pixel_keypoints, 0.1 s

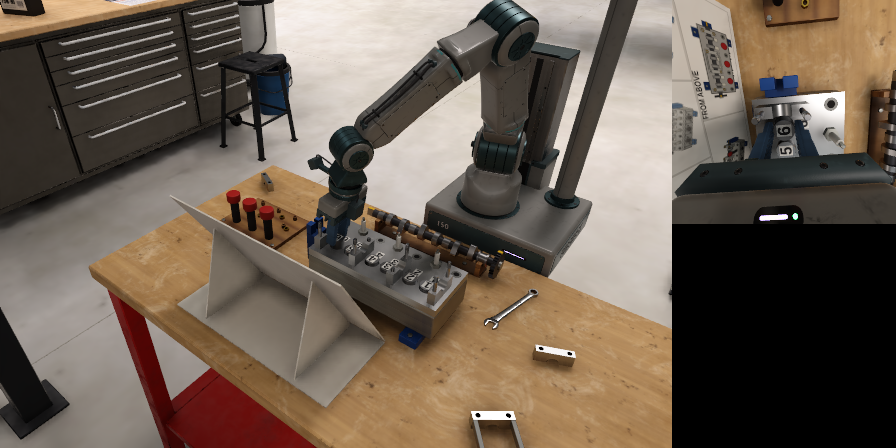R 2 25 1095, -12 75 65, 62 -46 64, 30. Base. Camera 783, 0 -81 -58

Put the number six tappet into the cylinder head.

R507457505494526508506513502 B500500500
